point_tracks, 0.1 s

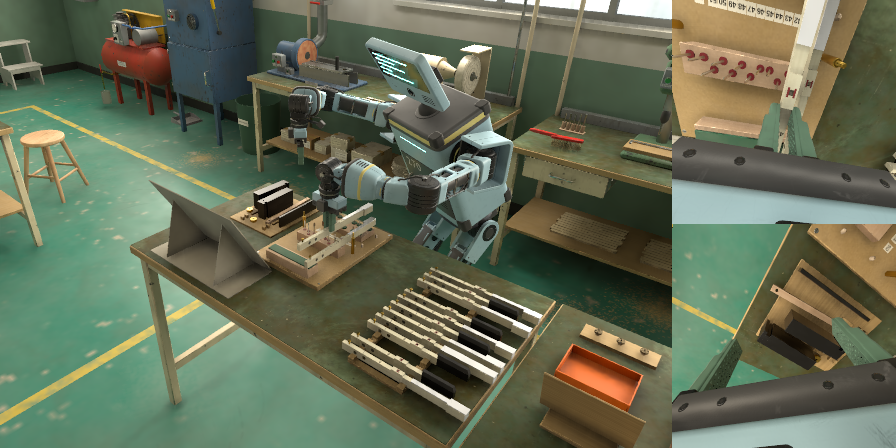R -141 -270 2069, -1 87 50, 10 50 -86, 110. L -23 10 1771, -1 87 50, 75 34 -57, 12. Base. Camera 1032, 1 -86 -50
0: (298.7, 125.3, 2.009)
1: (298.6, 148.3, 2.125)
2: (300.1, 161.0, 2.013)
10: (328.4, 194.1, 1.711)
11: (331.8, 227.5, 1.762)
12: (324.8, 224.3, 1.780)
base: (0.000, 0.000, 0.000)

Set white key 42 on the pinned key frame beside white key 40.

0: (298.9, 125.2, 2.009)
1: (298.7, 148.2, 2.125)
2: (300.2, 160.9, 2.012)
10: (328.5, 196.6, 1.714)
11: (330.3, 229.1, 1.769)
12: (325.9, 227.1, 1.780)
